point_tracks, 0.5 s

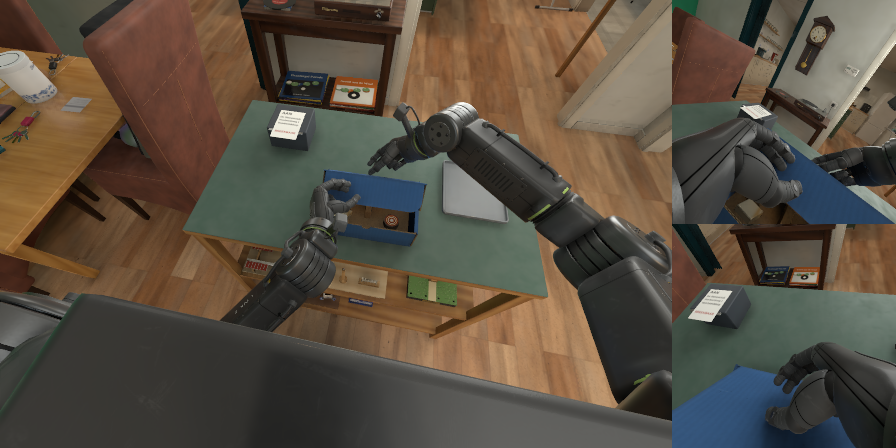R 86 -131 634, -69 53 49, 20 -52 83, 23, tips 11 21 105, 20 57 105, 5 57 105, -8 33 55, -18 33 50. L 28 -63 550, 73 -31 60, 61 69 -39, 18, tips 12 -24 105, 20 -54 105, 5 -54 105, -8 -34 56, -18 -33 50. Base. Camera 629, 0 -50 -87
0: (415.5, 130.2, 0.575)
1: (371.4, 169.5, 0.617)
2: (372.9, 163.1, 0.652)
3: (0.011, 0.021, 0.105)
4: (0.020, 0.057, 0.105)
5: (0.005, 0.057, 0.105)
6: (-0.008, 0.033, 0.055)
7: (-0.018, 0.033, 0.050)
10: (300.6, 208.5, 0.478)
11: (355.1, 197.9, 0.543)
12: (343.1, 185.6, 0.558)
13: (0.012, -0.024, 0.105)
14: (0.020, -0.054, 0.105)
15: (0.005, -0.054, 0.105)
16: (-0.008, -0.034, 0.056)
17: (-0.018, -0.033, 0.050)
base: (0.000, 0.000, 0.000)

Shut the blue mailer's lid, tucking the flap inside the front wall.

0: (414.5, 148.5, 0.566)
1: (369.1, 183.3, 0.624)
2: (372.0, 173.2, 0.655)
3: (0.011, 0.020, 0.105)
7: (-0.018, 0.033, 0.049)
10: (303.3, 231.6, 0.532)
11: (352.6, 219.6, 0.597)
12: (341.6, 207.8, 0.612)
13: (0.012, -0.023, 0.105)
15: (0.005, -0.055, 0.105)
17: (-0.017, -0.033, 0.050)
